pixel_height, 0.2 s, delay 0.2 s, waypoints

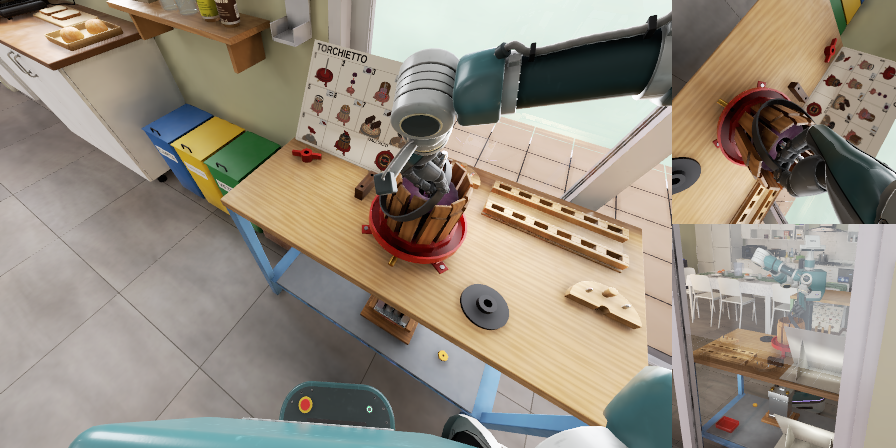R 193 350 332, 74 66 -8, -43 57 70, 0, tips 16 41 124, 24 53 126, 9 53 125, -10 40 61, -21 39 55. Base. Camera 574, 0 82 58, 100 0 0

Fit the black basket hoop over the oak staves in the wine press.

R441184230501499503500t503528486i496483492m495486492r500501496l500501497 B499500500
